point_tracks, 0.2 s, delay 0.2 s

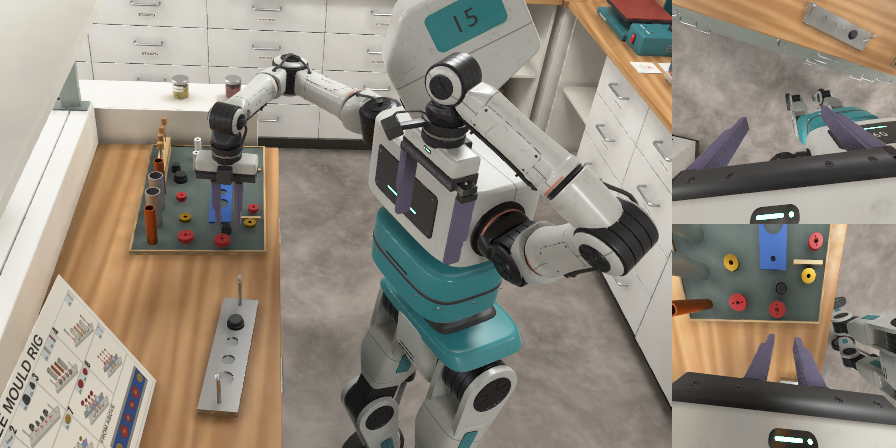R -245 -11 1748, -7 80 59, 100 8 1, 33. L 141 9 1201, -7 80 60, -47 -56 69, 128. Base. Camera 1169, 7 -80 -60
0: (226.3, 173.6, 1.677)
1: (215.4, 217.1, 1.747)
2: (238.8, 219.0, 1.748)
10: (437.1, 163.9, 1.129)
11: (400.6, 203.1, 1.252)
12: (452.7, 256.5, 1.150)
base: (0.000, 0.000, 0.000)

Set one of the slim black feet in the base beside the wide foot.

0: (224.6, 169.4, 1.759)
1: (214.3, 211.0, 1.830)
2: (236.6, 212.8, 1.831)
10: (437.0, 163.8, 1.129)
11: (400.5, 203.2, 1.252)
12: (452.7, 256.4, 1.150)
